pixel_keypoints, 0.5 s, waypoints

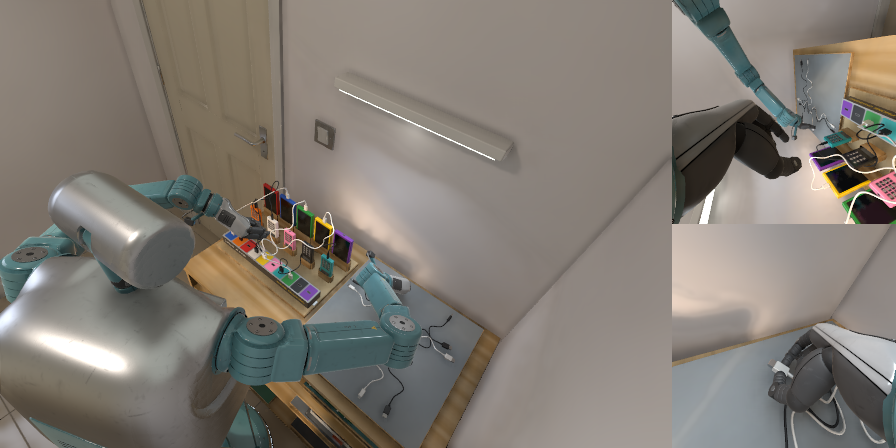R 200 224 1213, -4 35 93, 99 12 -1, 4, tips 19 33 107, 18 58 109, 7 44 63. L -213 12 1000, 54 10 84, -65 -58 49, 17, tips 15 -24 124, 16 -69 125, 6 -43 74. Base. Camera 1843, 9 -70 -71

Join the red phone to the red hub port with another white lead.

R552583493539593490543593493t498509495i502490494m500501499 L391499500420498502429512498t500500500i500500500m500500500 B500500500
